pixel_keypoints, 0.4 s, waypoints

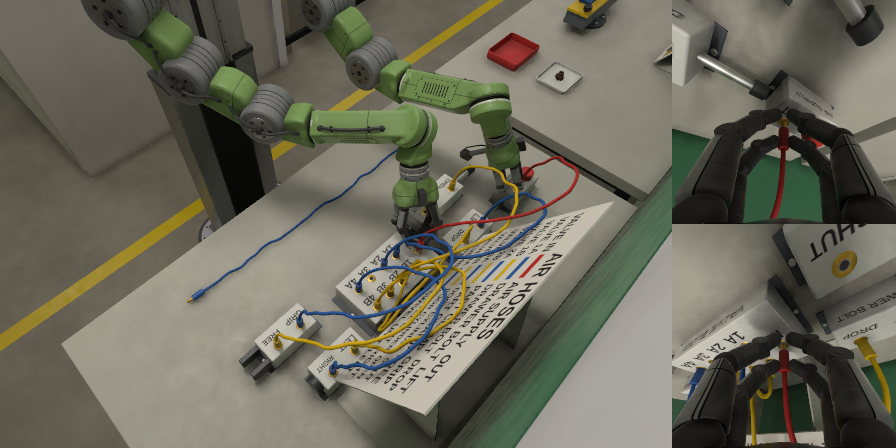R 180 28 1014, 13 85 50, 98 -20 9, 4, tips 18 -10 146, 18 10 146, -18 11 147, -18 -12 147. L 422 -103 1101, 44 56 70, 16 -82 55, 4, tips 18 10 147, 18 -10 147, -18 -12 147, -18 11 147. Base. Camera 939, -1 -56 -83

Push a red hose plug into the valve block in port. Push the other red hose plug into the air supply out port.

R577448505573522504586518505i500500500m500464477r500535478 L662387505672429506673444502i500500500m500536477r500465478 B500500500
